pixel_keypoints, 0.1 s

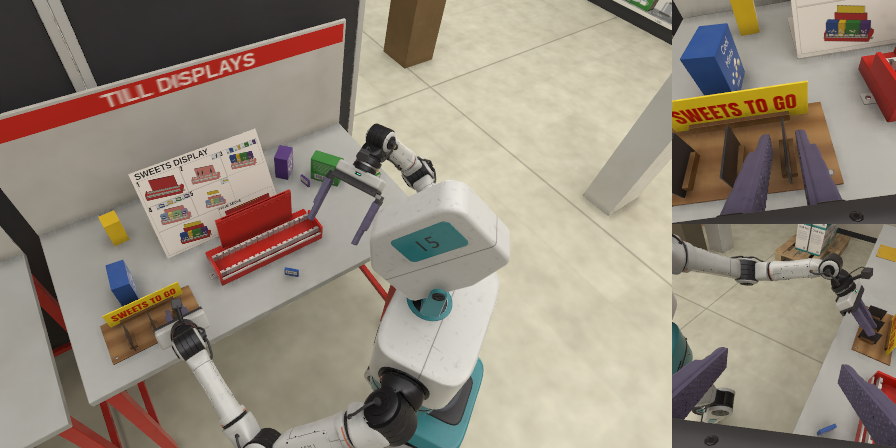R -6 10 1159, -46 88 8, -82 -46 35, 128. L -461 251 1286, -44 -12 89, 84 -40 36, 28. Base. Camera 2108, 5 -61 -79

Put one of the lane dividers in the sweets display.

L345649514348623513332635513
